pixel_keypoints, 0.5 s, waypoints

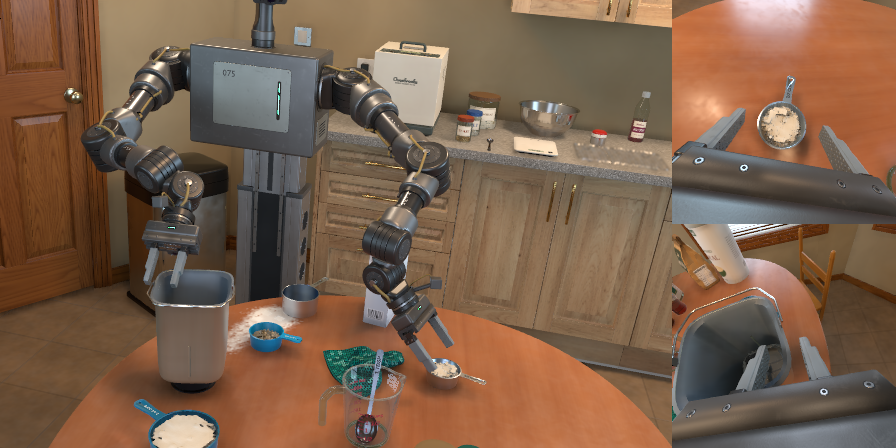R -351 111 1390, -13 86 -49, -99 -11 6, 43. L 222 278 1487, 57 82 -1, -45 30 -84, 103. Camera 868, 8 -92 -38

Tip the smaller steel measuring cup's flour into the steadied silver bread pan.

R339513495340593495309588495 L576653506598742506616701506
